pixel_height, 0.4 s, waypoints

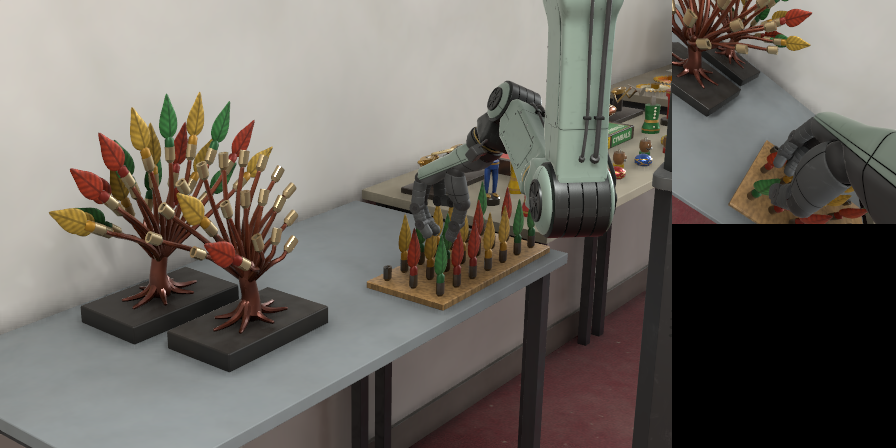R 177 643 1823, 0 100 0, -77 0 64, 21, tips 19 36 148, 31 77 149, 8 76 149, -13 48 80. Camera 780, 0 33 94, 100 1 0

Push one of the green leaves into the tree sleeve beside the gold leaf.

R440247102500500500490t500505500i500494500m500494500r500500500
